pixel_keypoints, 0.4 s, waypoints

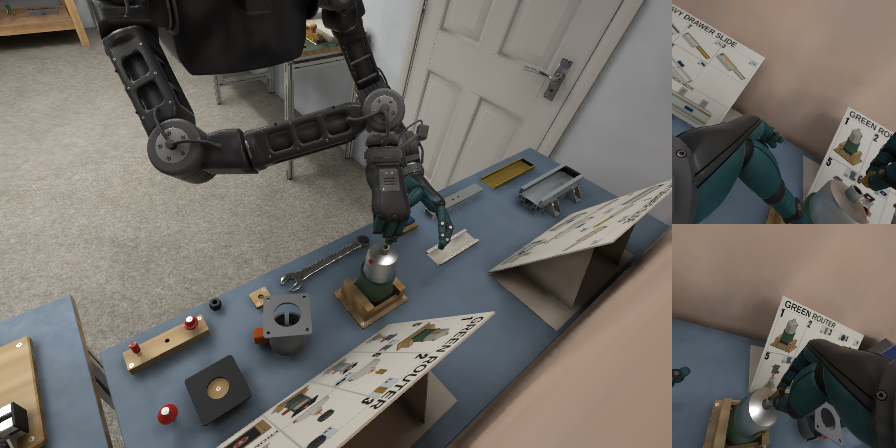R 98 21 673, -6 72 69, 14 69 -71, 0, tips 16 35 124, 17 56 126, 6 45 62, -10 43 56. L 176 19 771, -39 88 -26, -91 -34 23, 96, tips 15 12 123, 21 -106 124, 4 -106 125, -13 -107 122. Camera 695, 9 -70 -71

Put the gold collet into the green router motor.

R560448514548518509549526515t502514495i501486495m500500500r500500500 L596441500
